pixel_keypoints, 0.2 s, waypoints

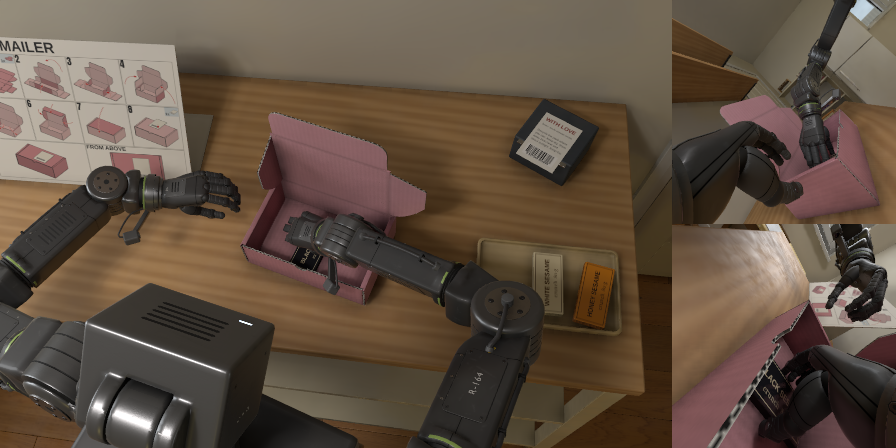R -42 38 1246, 18 17 97, -92 -32 23, 59, tips 12 4 105, 18 75 105, 3 75 106, -10 75 102, -22 74 92. L -195 -25 1183, 69 31 66, -73 35 59, 30, tips 13 -18 105, 18 -60 106, 3 -61 105, -11 -61 102, -23 -63 92. Base. Camera 1140, -6 -45 -89

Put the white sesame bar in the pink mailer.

R458493460495523463453499465t500498500i500501500m500500500r500502500l499505498 L334444500381486502401469499t500500500i500500500m500500500r500500500l500500500 B500500500
